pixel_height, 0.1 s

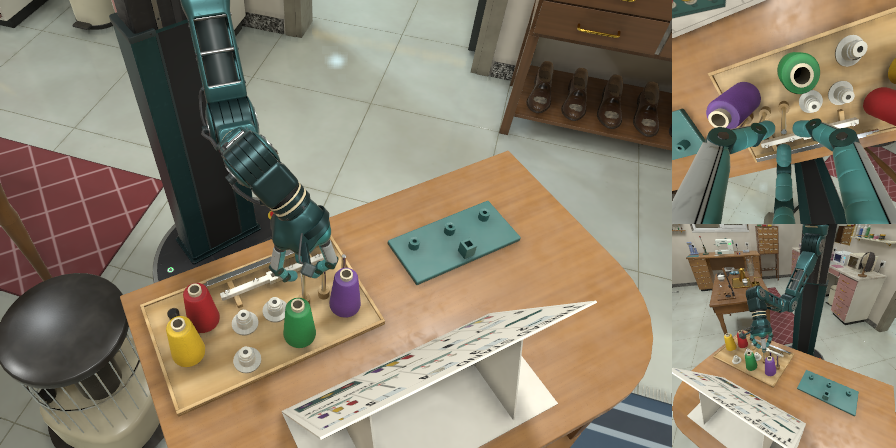R -46 828 582, 0 100 0, -94 0 35, 25, tips 0 -21 152, 18 10 152, -18 10 152. Camera 950, 1 77 63, 100 -1 0

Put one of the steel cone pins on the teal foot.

R302269114500500500501t500500500i500500500m500500500
